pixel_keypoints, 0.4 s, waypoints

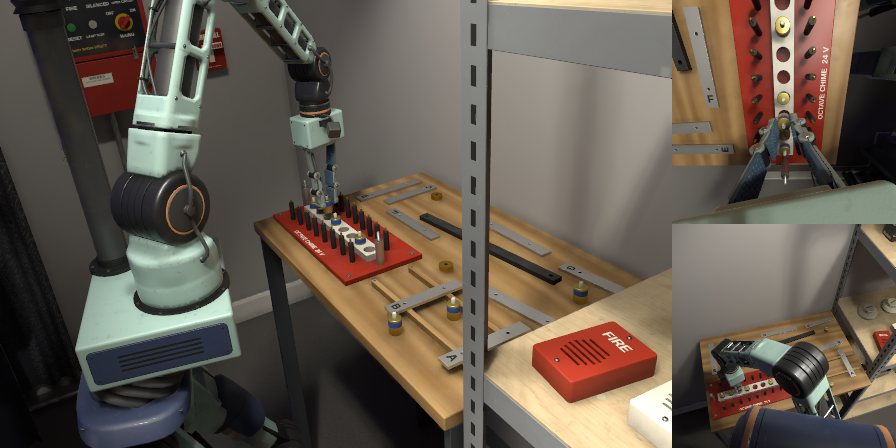R -22 -61 1273, 11 89 44, -75 36 -56, 21. Base. Camera 577, -10 -89 -44

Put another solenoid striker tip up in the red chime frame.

R483382502495457501483465504
